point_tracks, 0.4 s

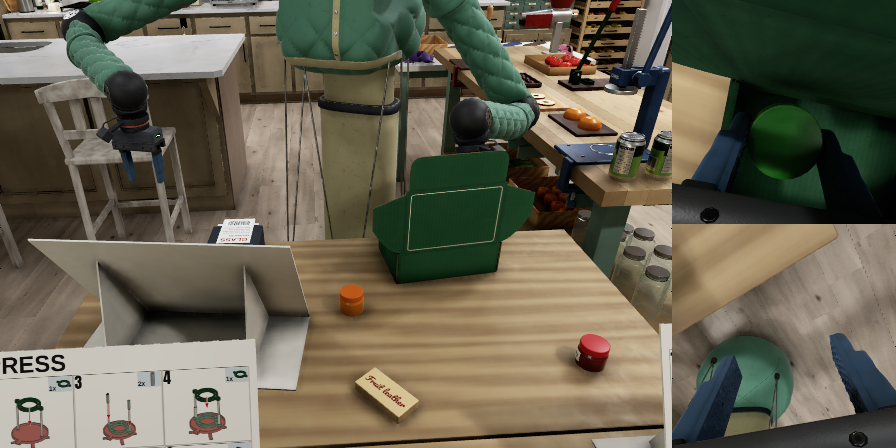R -461 -116 1222, 2 87 49, -97 -10 22, 68. L 307 -21 1114, 8 99 13, -99 10 -13, 49. Base. Camera 1449, -2 -87 -49
0: (134.4, 127.5, 1.163)
1: (161.4, 176.5, 1.213)
2: (129.2, 173.8, 1.232)
10: (471.2, 158.9, 1.098)
11: (458.8, 214.9, 1.109)
12: (488.4, 211.9, 1.119)
base: (0.000, 0.000, 0.000)

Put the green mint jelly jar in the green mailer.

0: (134.3, 127.6, 1.163)
1: (161.3, 176.6, 1.213)
2: (129.2, 173.8, 1.232)
10: (470.1, 167.7, 1.108)
11: (460.1, 222.9, 1.120)
12: (484.9, 220.3, 1.128)
